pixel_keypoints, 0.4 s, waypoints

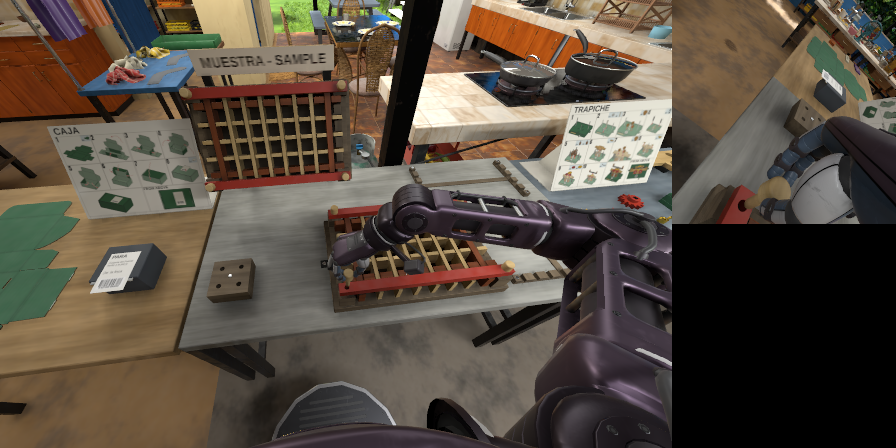R 26 104 491, 1 64 77, -100 4 -3, 15, tips 13 24 104, 20 51 106, 5 53 105, -8 36 47, -18 35 43. Base. Camera 601, 0 -65 -76

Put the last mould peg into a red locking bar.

R513529524516577519506577520t501509498i499494498m500496499r500499501l500500500 B500500500
